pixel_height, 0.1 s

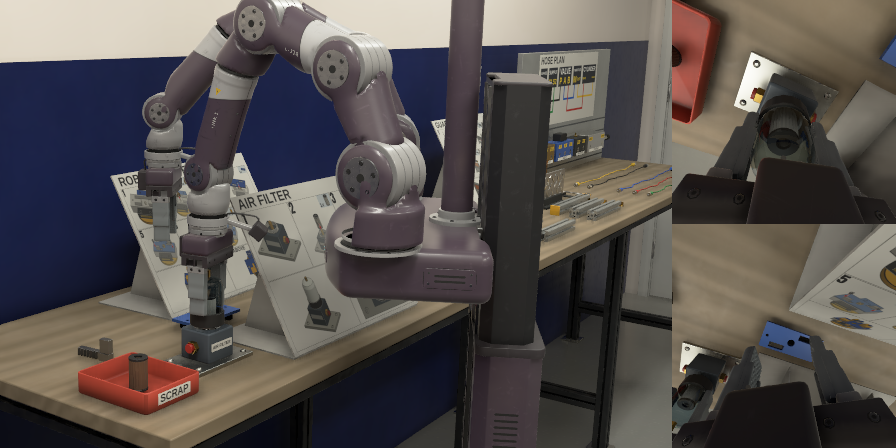R -307 416 1804, 1 100 1, 3 -1 100, 54. L -203 493 1603, -1 100 0, 35 1 94, 53. Base. Camera 595, 1 21 98, 100 -3 0

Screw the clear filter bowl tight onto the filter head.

R164230180 L206302103501555499494 B500500500
